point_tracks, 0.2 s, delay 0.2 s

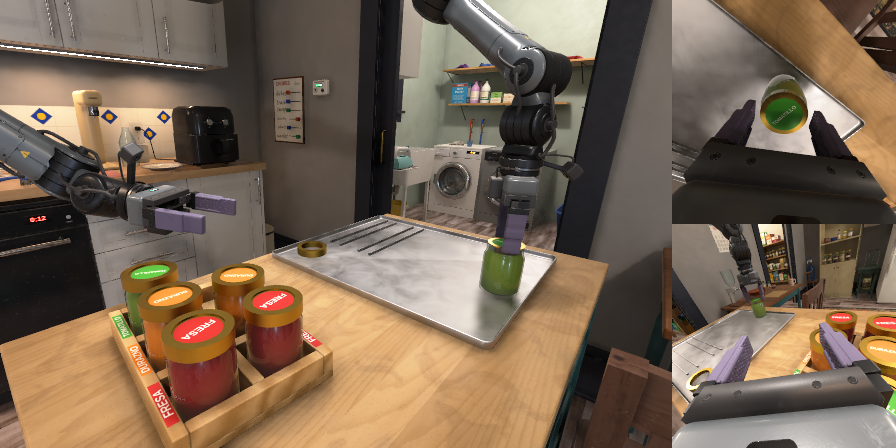R -200 -15 566, 98 16 -13, -18 29 -94, 94. L 324 28 652, -1 95 30, -29 28 -91, 76. Base. Camera 330, 1 -95 -30
0: (147.2, 202.6, 0.582)
1: (229.4, 205.2, 0.620)
2: (193.9, 223.8, 0.513)
10: (517.4, 174.6, 0.616)
11: (510.8, 246.6, 0.608)
12: (502.5, 230.1, 0.696)
base: (0.000, 0.000, 0.000)

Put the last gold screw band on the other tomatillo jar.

0: (147.1, 202.6, 0.582)
1: (229.3, 205.1, 0.620)
2: (193.8, 223.7, 0.513)
10: (512.9, 167.1, 0.616)
11: (506.4, 239.0, 0.608)
12: (498.5, 223.4, 0.696)
